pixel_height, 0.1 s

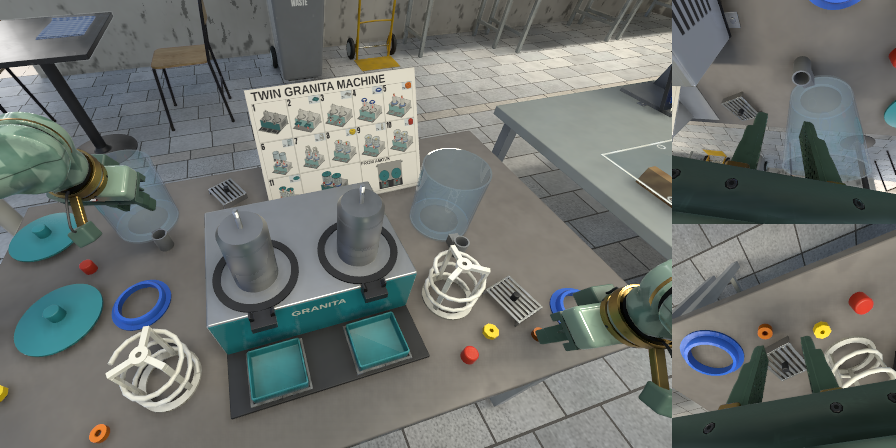R 340 471 191, -3 97 25, -99 1 -15, 36. L -358 401 400, -2 88 48, -100 0 -4, 35. Base. Head 0 49. Camera 564, 0 75 66, 100 0 0

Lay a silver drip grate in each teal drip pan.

R558333093 L136203163 B510539439 E500500
